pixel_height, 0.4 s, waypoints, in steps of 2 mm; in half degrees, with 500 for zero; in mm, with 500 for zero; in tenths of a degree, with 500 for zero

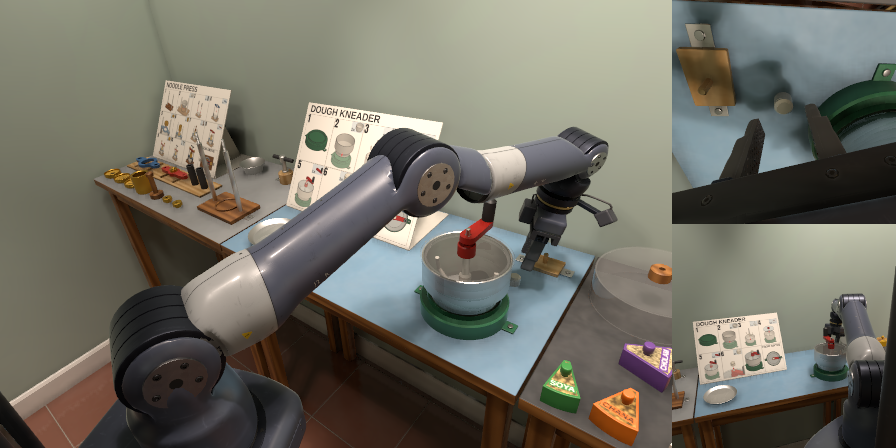R 318 536 682, -20 98 8, -37 0 -93, 44. Base. Camera 1390, -6 53 85, 99 11 0

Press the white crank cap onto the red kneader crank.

R526258422501502502500 B500500500
